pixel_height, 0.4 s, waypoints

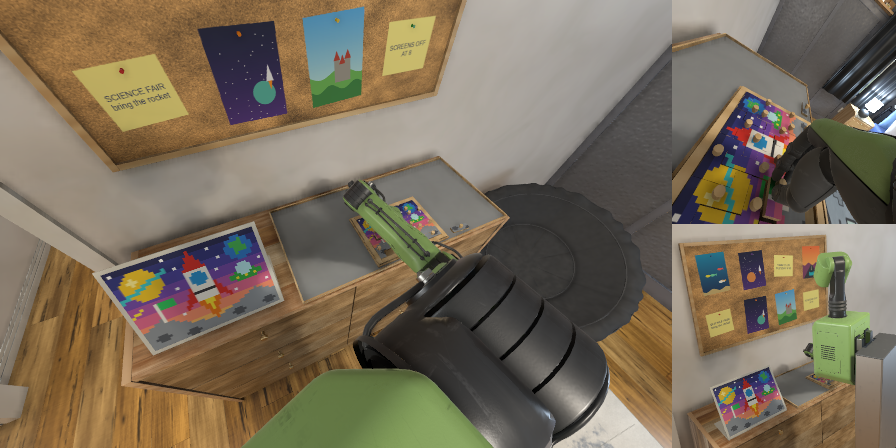R 164 659 491, 2 100 0, 98 -2 19, 5, tips 15 36 124, 23 54 125, 6 57 125, -10 41 63. Base. Head -40 52. Camera 712, 0 79 62, 100 0 0

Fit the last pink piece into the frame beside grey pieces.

R384229049500500500495t500502499i500499500m500498499 B500500500
